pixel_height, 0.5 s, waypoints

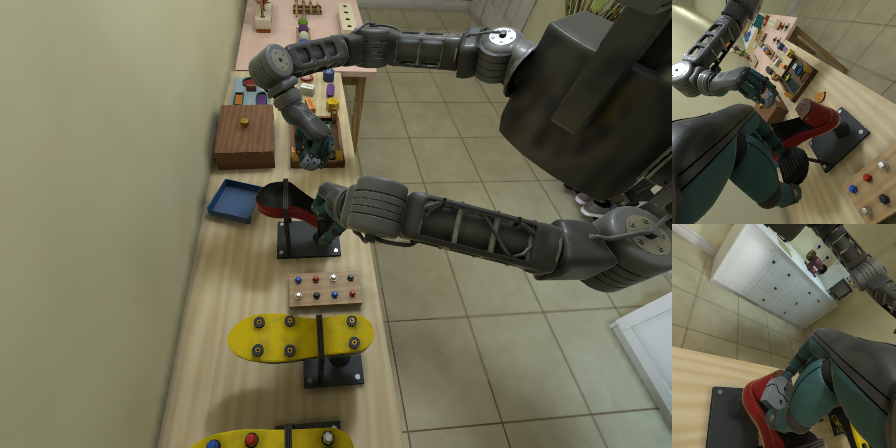R -25 564 615, -4 97 -23, 89 -7 -45, 24, tips 15 19 124, 15 73 125, 6 44 63, -10 43 55. L 6 530 389, -39 92 -3, 8 0 -100, 23, tips 15 -20 124, 15 -72 126, 6 -45 62, -11 -43 55. Base. Camera 804, 5 80 60, 100 -6 0

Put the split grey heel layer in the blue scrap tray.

R285155209512564499485t501512498i501488498m500500500r500500500 L322226273500500500485t501487498i501513497m500500500r500500500 B500500500
